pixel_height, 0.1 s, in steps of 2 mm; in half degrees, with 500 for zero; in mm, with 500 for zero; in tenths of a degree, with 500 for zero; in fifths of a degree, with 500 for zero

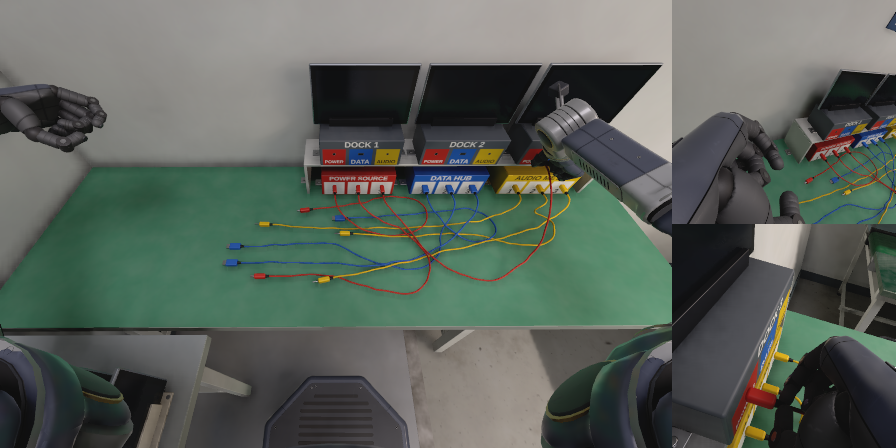R 518 470 520, 0 90 43, 100 2 -4, 0, tips 17 38 105, 19 52 107, 7 44 65, -9 40 58, -21 41 52. L -384 271 373, 81 56 -16, -19 0 -98, 12, tips 18 -28 107, 17 -66 108, 6 -43 74, -10 -40 66, -21 -39 59. Base. Head 0 54. Camera 1411, 0 81 59, 100 0 0

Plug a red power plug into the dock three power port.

R539164471500502501500t502513493i503487491m500500499r500500499l500501499 L097134570500500500500t500500501i500500500m500500500r500500500l500500499 B500500500 E499499
